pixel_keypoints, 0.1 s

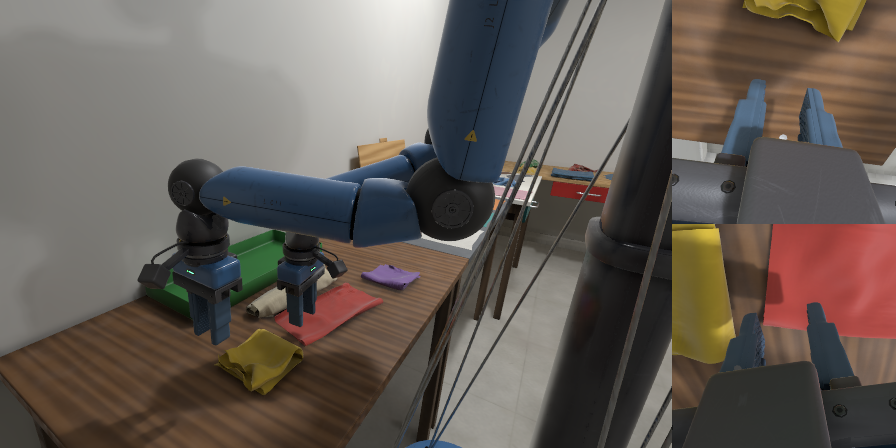R -68 180 708, -2 93 36, 47 -31 83, 36. L -192 162 541, -4 95 32, 84 21 -50, 30. Base. Camera 456, 4 -95 -32

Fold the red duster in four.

R463552502456641503472621501 L369549500 B500500500
